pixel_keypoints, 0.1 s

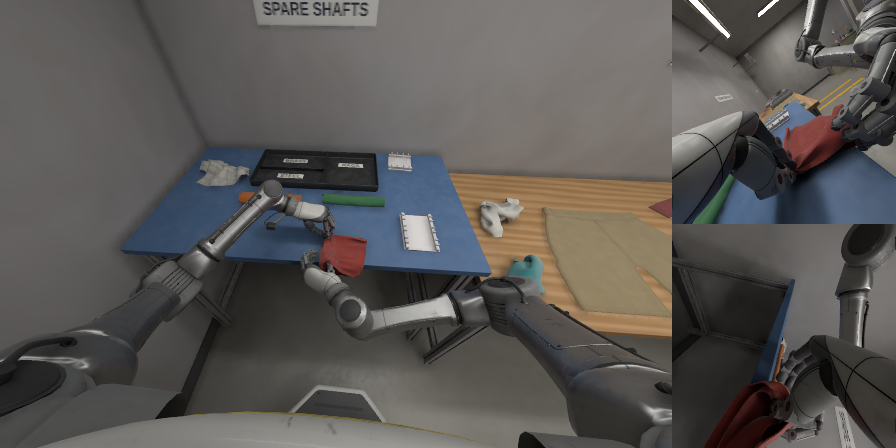R -49 116 709, 8 -44 90, -98 -22 -2, 26, tips 15 29 134, 25 72 135, 6 72 135, -11 72 131. L -28 36 778, 40 63 66, -91 21 36, 0, tips 16 -37 133, 25 -50 134, 7 -50 135, -11 -51 132. Base. Head 5 48. Camera 630, 0 -67 -75

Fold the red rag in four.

R477591501489555500478551501t500500500i500500500m500501500r500500500 L475480500t504463482i494521488m498512493r500499500
